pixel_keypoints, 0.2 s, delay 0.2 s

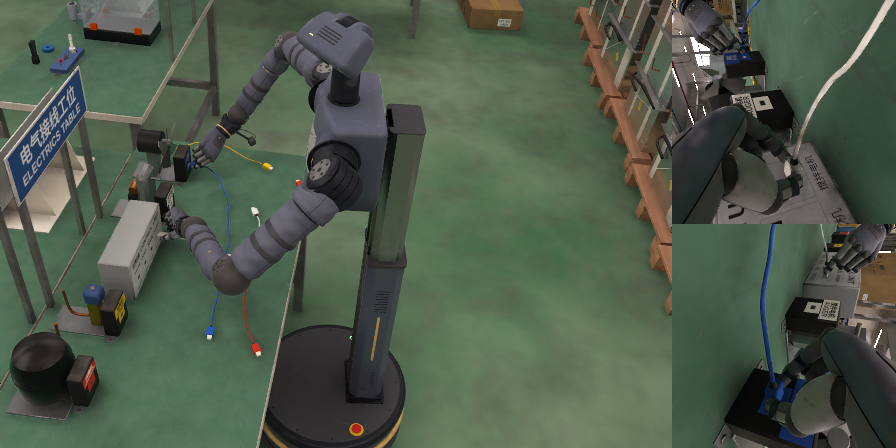R -478 -206 2349, -80 43 42, -3 68 -74, 5, tips 17 33 124, 16 61 125, 7 45 63, -10 43 56, -22 42 51. L -512 30 2076, -79 37 50, -19 62 -76, 5, tips 17 -33 124, 15 -61 126, 6 -45 63, -10 -43 56, -22 -42 51. Base. Camera 1481, 7 -75 -66

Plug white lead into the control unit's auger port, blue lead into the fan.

R381382502355406499355409503t500529487i505471486m500500500r500500500l500500500 L351493498323517502325512498t498471488i505530486m500500501r500500500l500500500 B500500500
